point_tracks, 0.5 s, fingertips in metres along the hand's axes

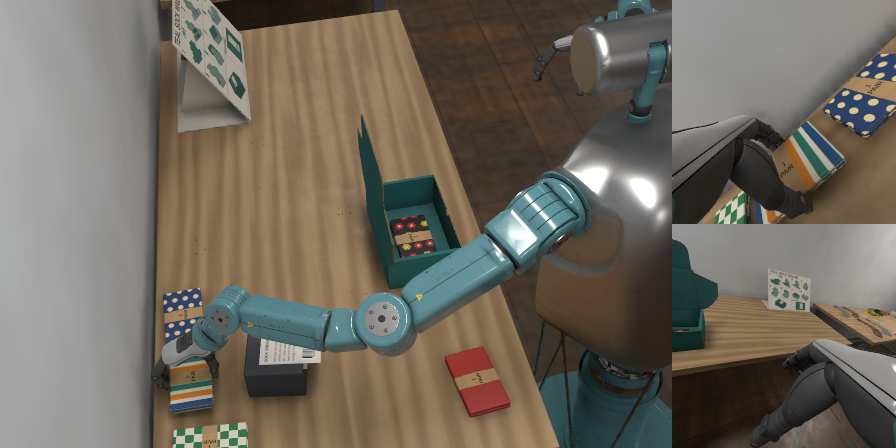R 507 -321 1896, -19 89 41, -79 -39 47, 91, tips 15 -6 125, 21 100 126, 4 100 126. L -278 291 1592, 7 70 71, 99 -14 5, 75, tips 15 -2 124, 21 -92 125, 4 -92 125. Base. Camera 2119, -7 -70 -71
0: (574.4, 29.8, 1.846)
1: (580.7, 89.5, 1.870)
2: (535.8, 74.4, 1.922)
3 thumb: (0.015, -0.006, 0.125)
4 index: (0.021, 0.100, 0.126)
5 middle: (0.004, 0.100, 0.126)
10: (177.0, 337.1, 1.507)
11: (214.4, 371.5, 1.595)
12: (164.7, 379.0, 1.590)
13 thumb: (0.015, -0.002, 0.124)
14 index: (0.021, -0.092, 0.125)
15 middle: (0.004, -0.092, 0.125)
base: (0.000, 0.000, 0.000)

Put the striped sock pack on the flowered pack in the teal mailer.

0: (574.4, 29.8, 1.846)
1: (580.6, 89.5, 1.870)
2: (535.8, 74.4, 1.922)
3 thumb: (0.016, -0.006, 0.125)
4 index: (0.021, 0.101, 0.126)
10: (190.8, 293.6, 1.459)
11: (225.2, 332.1, 1.546)
12: (181.9, 338.3, 1.543)
13 thumb: (0.016, -0.017, 0.125)
14 index: (0.020, -0.081, 0.126)
15 middle: (0.004, -0.087, 0.125)
